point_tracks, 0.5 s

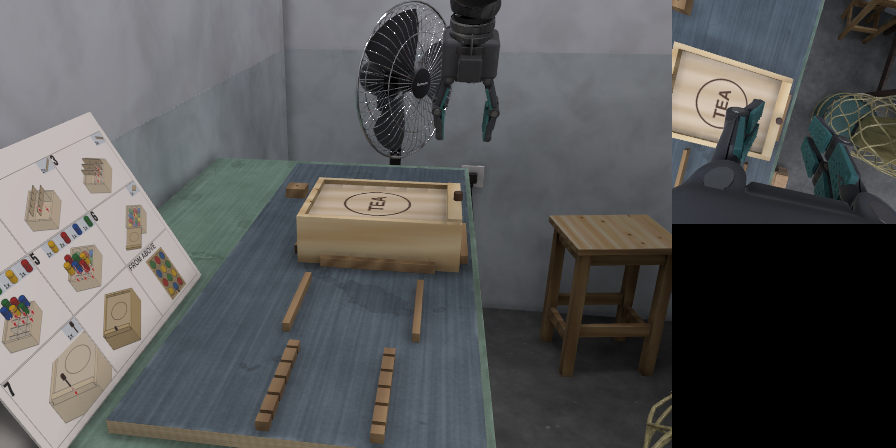R 203 -158 1013, 4 79 61, 99 6 -15, 60. Base. Camera 469, -1 -92 -38
0: (469.0, 51.3, 0.940)
1: (437.2, 122.6, 1.019)
2: (488.5, 124.4, 1.007)
base: (0.000, 0.000, 0.000)

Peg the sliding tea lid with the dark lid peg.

done
